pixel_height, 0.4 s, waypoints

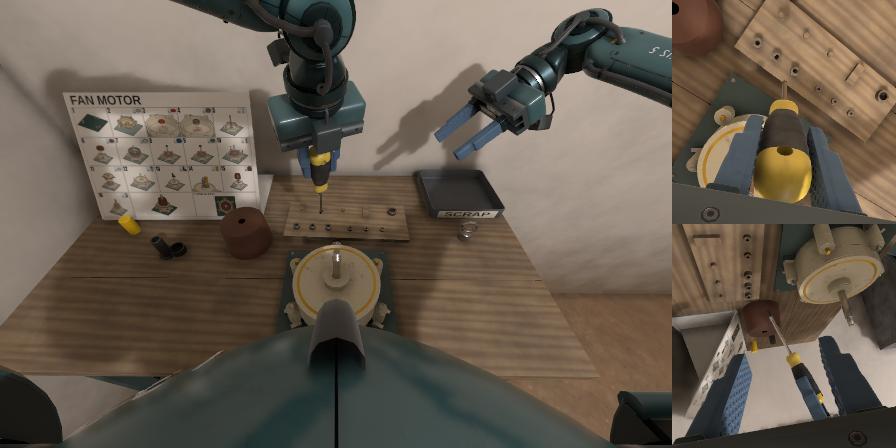R 205 236 399, -73 66 -20, 26 -1 -97, 52. L -28 238 334, -4 96 27, 94 -6 35, 32. Base. Head 0 49. Camera 490, 0 75 66, 100 0 0

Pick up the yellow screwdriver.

R451142255500500500500 L329162266485416486468 B500500500
